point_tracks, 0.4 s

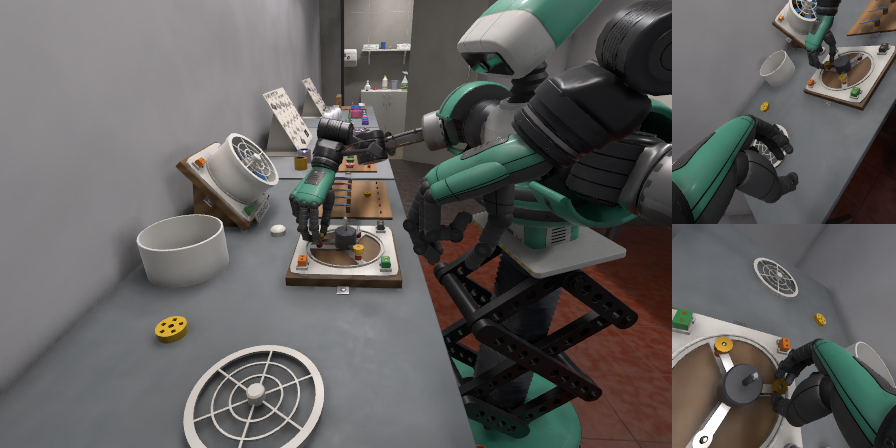R -36 21 720, 2 90 43, -49 38 -78, 18, tips 15 31 123, 24 64 125, 6 64 124, -10 40 62, -21 40 56. L 127 31 364, 2 90 44, 87 20 -44, 24, tips 15 -27 124, 24 -67 125, 6 -66 125, -10 -41 66, -21 -39 60. Camera 1237, -1 -90 -43
0: (315.6, 178.8, 0.669)
1: (322.7, 229.2, 0.735)
2: (313.2, 236.5, 0.705)
3: (0.015, 0.031, 0.123)
4: (0.024, 0.064, 0.125)
5: (0.006, 0.064, 0.124)
6: (-0.010, 0.040, 0.062)
7: (-0.021, 0.040, 0.056)
10: (471.0, 139.8, 0.312)
11: (474.8, 256.9, 0.355)
12: (432.6, 247.1, 0.374)
13: (0.015, -0.027, 0.124)
14: (0.024, -0.067, 0.125)
15: (0.006, -0.066, 0.125)
16: (-0.010, -0.041, 0.066)
17: (-0.021, -0.039, 0.060)

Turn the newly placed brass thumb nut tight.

0: (314.9, 178.8, 0.669)
1: (314.1, 229.6, 0.735)
2: (320.7, 236.5, 0.705)
3: (0.015, 0.032, 0.125)
4: (0.024, 0.066, 0.126)
5: (0.007, 0.061, 0.125)
6: (-0.010, 0.040, 0.067)
7: (-0.021, 0.039, 0.060)
10: (470.8, 140.3, 0.311)
11: (474.8, 257.5, 0.354)
12: (432.4, 247.6, 0.374)
15: (0.006, -0.067, 0.125)
